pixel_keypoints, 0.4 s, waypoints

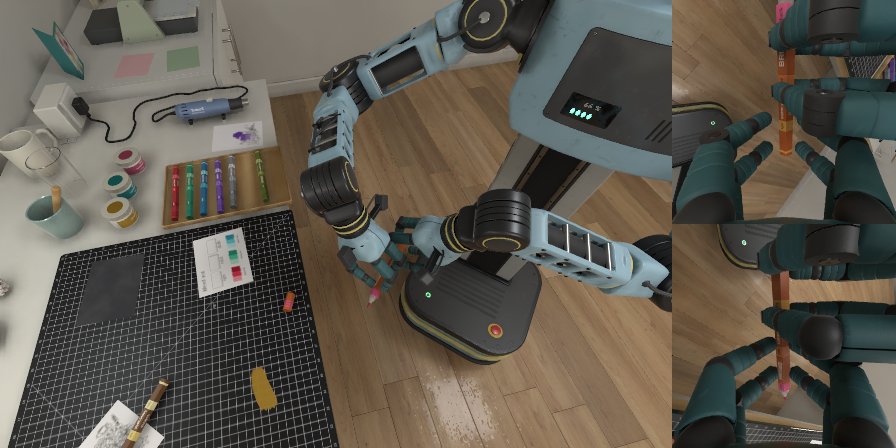R 85 95 599, 42 69 59, 74 11 -66, 11, tips 19 -15 129, 19 12 129, -19 13 129, -19 -13 129. L 127 50 629, -43 24 87, -73 -66 -18, 25, tips 19 21 131, 19 -20 131, -19 -20 131, -19 21 131. Camera 1378, -2 -57 -82

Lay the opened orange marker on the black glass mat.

R514505507535569500544573512t500502499i500493497m500492497r500509497 L634513430571519439593550444t500507500i500492500m500492500r500507500
